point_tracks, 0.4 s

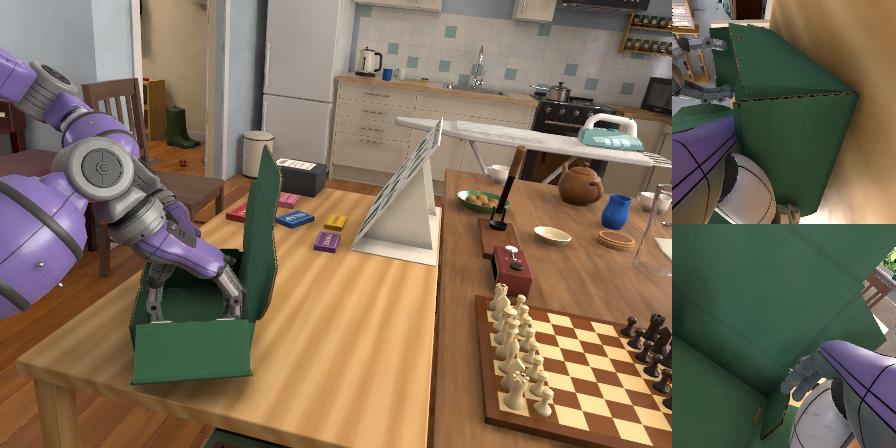R -188 118 634, -11 93 36, 96 1 27, 73, tips 15 3 124, 21 91 125, 4 91 125, -12 91 122. L -206 81 864, 70 54 48, -29 -40 87, 11, tips 14 -34 124, 21 -60 125, 4 -59 125, -12 -57 122. Base. Camera 1230, 11 -92 -36
0: (192.0, 229.0, 0.591)
1: (154.2, 314.8, 0.622)
2: (228.0, 311.7, 0.647)
3: (0.015, 0.003, 0.124)
4: (0.021, 0.091, 0.125)
5: (0.004, 0.091, 0.125)
6: (-0.012, 0.091, 0.122)
10: (161.8, 232.7, 0.807)
11: (219.2, 264.2, 0.878)
12: (220.6, 272.4, 0.851)
13: (0.014, -0.034, 0.124)
14: (0.021, -0.060, 0.125)
15: (0.004, -0.059, 0.125)
16: (-0.012, -0.057, 0.122)
base: (0.000, 0.000, 0.000)

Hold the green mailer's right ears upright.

0: (194.3, 229.4, 0.592)
1: (156.3, 317.7, 0.617)
2: (229.6, 309.8, 0.653)
4: (0.021, 0.090, 0.125)
5: (0.004, 0.090, 0.125)
10: (161.9, 232.7, 0.808)
11: (219.3, 264.3, 0.878)
12: (220.6, 272.3, 0.852)
13: (0.014, -0.035, 0.124)
14: (0.021, -0.061, 0.126)
15: (0.004, -0.058, 0.125)
16: (-0.013, -0.056, 0.122)
